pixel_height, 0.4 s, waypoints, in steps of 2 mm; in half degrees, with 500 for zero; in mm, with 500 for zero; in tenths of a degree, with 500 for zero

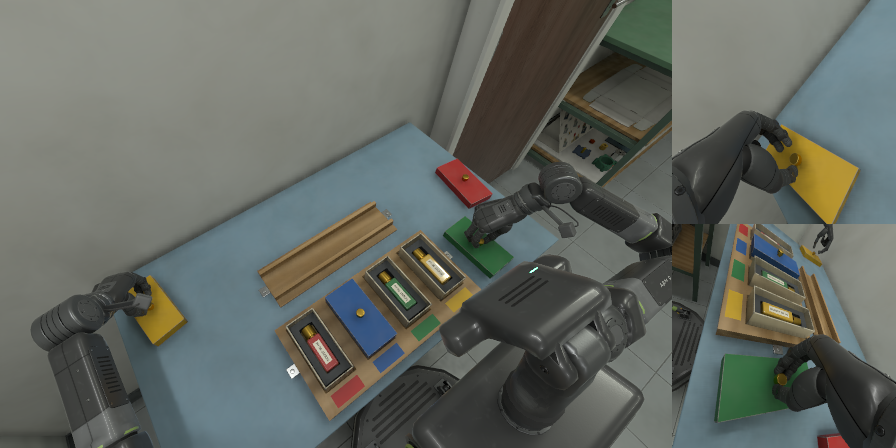R 365 735 421, 0 100 0, -99 0 -13, 11, tips 15 34 124, 24 60 126, 7 59 126, -10 41 56, -22 42 51. L -451 723 257, 0 100 0, 27 0 -96, 28, tips 15 -25 124, 24 -68 125, 6 -68 125, -10 -40 66, -21 -39 60. Base. Camera 1586, -1 84 54, 100 1 0

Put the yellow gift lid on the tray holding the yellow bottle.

R485229456500500500489t500507498i499496499m499496499r500501501l500500500 L141301431500500500501t500500500i500499500m500500500r500500500l500501500 B500500500
